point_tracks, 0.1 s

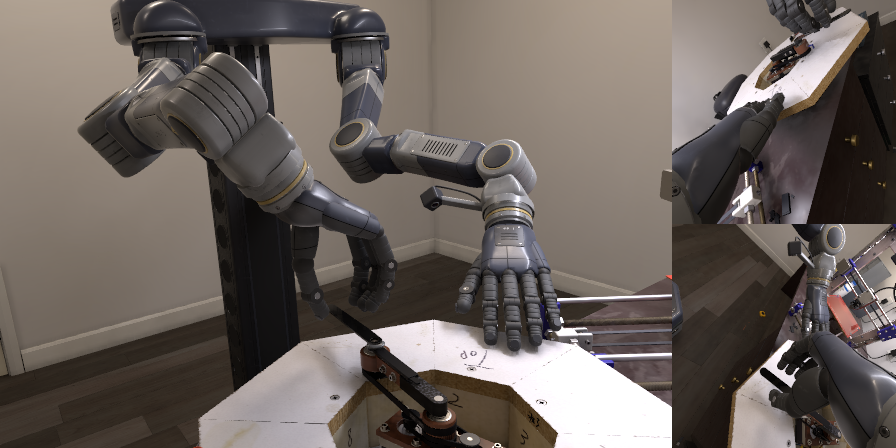R 4 81 556, 8 98 21, 85 -18 50, 30, tips 15 25 124, 21 69 125, 4 70 125, -12 68 122, -28 70 109. L 196 136 641, 0 100 3, 25 -3 97, 28, tips 55 -104 74, 26 -141 100, 4 -153 102, -18 -145 97, -40 -122 87. Camera 355, -6 -97 -25
0: (329.0, 186.9, 0.531)
1: (318.4, 305.7, 0.543)
2: (358.2, 293.9, 0.568)
3: (0.015, 0.025, 0.124)
4: (0.021, 0.069, 0.125)
5: (0.004, 0.070, 0.125)
6: (-0.012, 0.068, 0.122)
7: (-0.028, 0.070, 0.109)
10: (497.4, 236.3, 0.637)
11: (495.8, 330.4, 0.665)
12: (497.7, 339.9, 0.618)
13: (0.055, -0.104, 0.074)
14: (0.026, -0.141, 0.100)
15: (0.004, -0.153, 0.102)
16: (-0.018, -0.145, 0.097)
17: (-0.040, -0.122, 0.087)

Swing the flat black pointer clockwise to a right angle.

0: (329.4, 195.8, 0.534)
1: (321.5, 313.0, 0.548)
2: (356.2, 302.4, 0.569)
3: (0.015, 0.031, 0.123)
4: (0.021, 0.065, 0.125)
5: (0.004, 0.067, 0.125)
6: (-0.012, 0.064, 0.122)
7: (-0.028, 0.066, 0.109)
10: (497.1, 243.7, 0.640)
11: (495.6, 337.0, 0.667)
12: (497.4, 346.8, 0.621)
14: (0.027, -0.143, 0.097)
16: (-0.017, -0.144, 0.098)
17: (-0.040, -0.123, 0.084)
